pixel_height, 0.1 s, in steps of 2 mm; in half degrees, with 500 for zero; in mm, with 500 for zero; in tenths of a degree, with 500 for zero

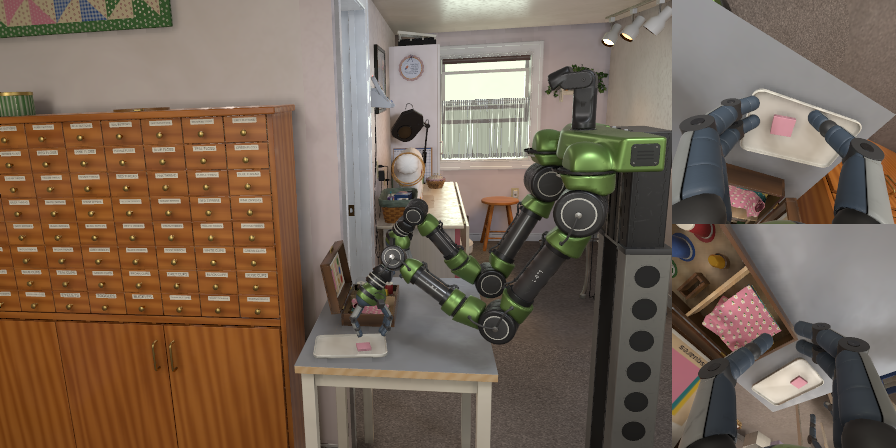R 192 620 1856, -1 100 0, 81 1 -58, 24, tips 0 -21 145, 12 20 147, -12 20 147. L 77 703 1553, -3 100 0, -97 -3 -23, 53, tips 0 36 146, 12 -35 146, -12 -35 147. Base. Camera 1595, -1 23 97, 100 4 0

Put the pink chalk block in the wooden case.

R402272494499488499499t500500500i500500499m500500500 L363326439501518494501t500500500i500500500m500500500 B500500500
